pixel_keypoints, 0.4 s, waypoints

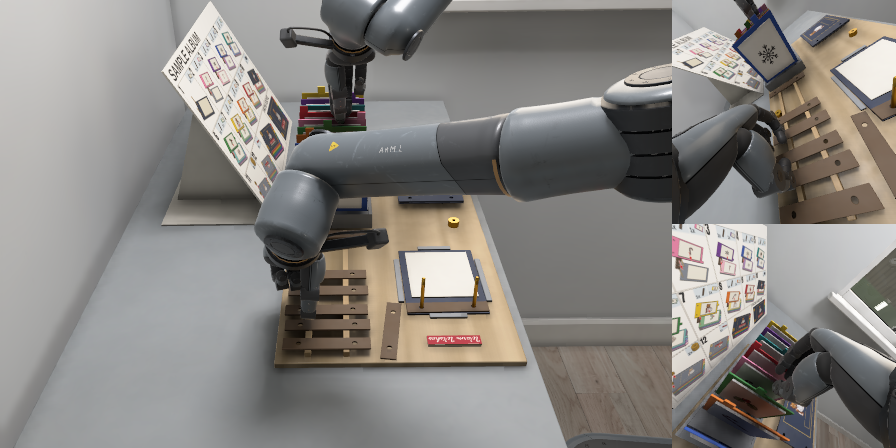R 7 -183 1067, 0 82 57, 0 -57 82, 9, tips 17 34 123, 25 59 125, 6 60 124, -13 40 67. L -39 102 878, 2 85 53, 18 52 -84, 11, tips 17 -27 107, 26 -65 109, 6 -44 75, -13 -40 67. Base. Camera 582, -1 -85 -53

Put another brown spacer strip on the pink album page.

R502228504503344502503330506t500500500i500500500m500500500r500500500 L465498500471626498468601502t500500500i500500500m500499499r500500500 B500500500
